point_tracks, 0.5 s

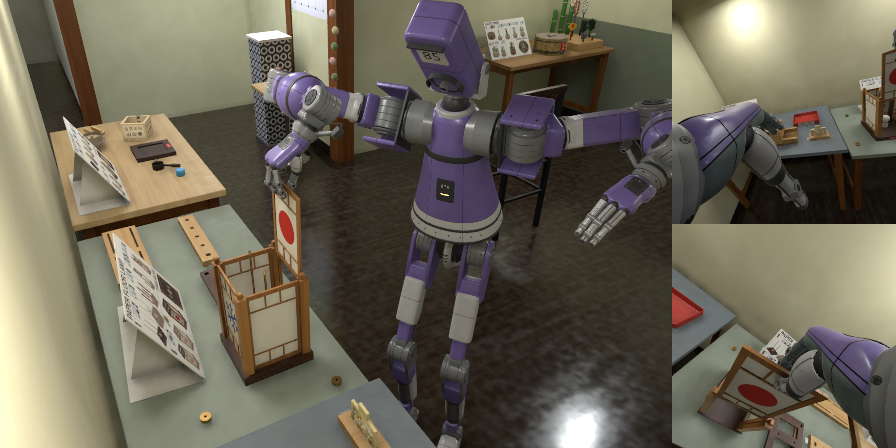R -123 -79 1318, -3 84 54, -88 24 -42, 2, tips 16 38 124, 24 54 126, 6 55 125, -10 43 55. L 535 10 1158, -40 76 50, 65 -15 75, 96, tips 15 12 123, 21 -106 124, 4 -106 125, -13 -107 122. Base. Camera 1095, -2 -86 -51
0: (282.8, 144.2, 1.253)
1: (287.8, 189.2, 1.323)
2: (279.6, 191.1, 1.314)
3: (0.016, 0.038, 0.124)
4: (0.024, 0.054, 0.126)
5: (0.006, 0.055, 0.125)
6: (-0.010, 0.043, 0.055)
10: (627.8, 182.0, 1.098)
11: (597.6, 223.6, 1.201)
12: (581.0, 232.4, 1.115)
13: (0.015, 0.012, 0.123)
14: (0.021, -0.106, 0.124)
15: (0.004, -0.106, 0.125)
16: (-0.013, -0.107, 0.122)
base: (0.000, 0.000, 0.000)

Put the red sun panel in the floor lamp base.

0: (277.8, 142.6, 1.277)
1: (284.0, 188.1, 1.341)
2: (276.4, 189.8, 1.333)
3: (0.017, 0.048, 0.121)
4: (0.023, 0.048, 0.124)
5: (0.006, 0.050, 0.123)
6: (-0.010, 0.043, 0.056)
10: (628.2, 182.0, 1.097)
11: (597.9, 223.6, 1.201)
12: (581.3, 232.4, 1.115)
